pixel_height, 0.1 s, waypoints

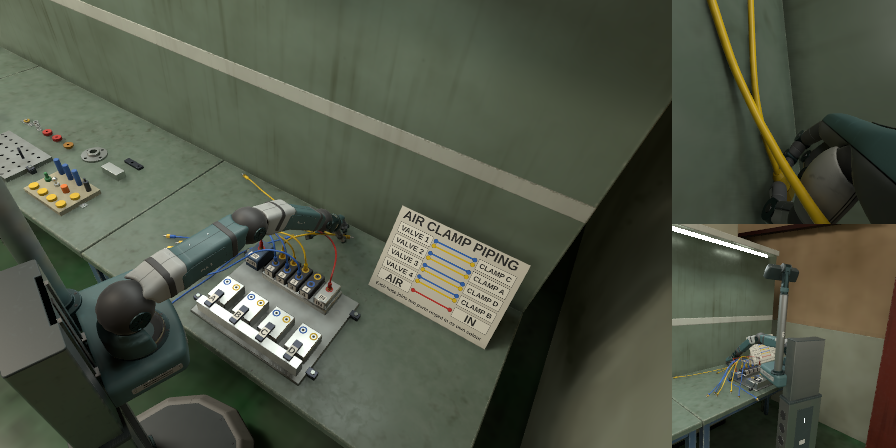R 144 1154 1121, 53 85 -4, 9 0 100, 2, tips 18 32 107, 21 54 108, 7 44 68. Base. Camera 1156, 6 70 72, 100 -9 0

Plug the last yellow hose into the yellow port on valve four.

R345237000499500500498t500505496i500492496m500500497 B501500500
